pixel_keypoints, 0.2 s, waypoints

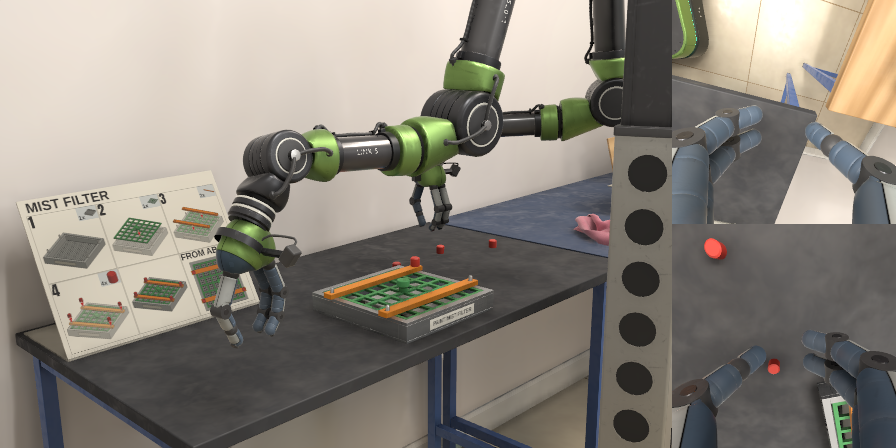R 217 -5 1893, 3 97 24, 55 18 -81, 31, tips 0 -25 145, 12 24 146, -12 24 146. L -117 143 1108, 3 97 24, -61 21 -76, 38, tips 0 28 146, 12 -27 147, -12 -27 147. Base. Camera 559, -3 -97 -24

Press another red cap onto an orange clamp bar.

R597414530591484530604490529t500500500i500500500m500500500 L410527501399664499430643502t500500500i500500500m500500500 B500500500
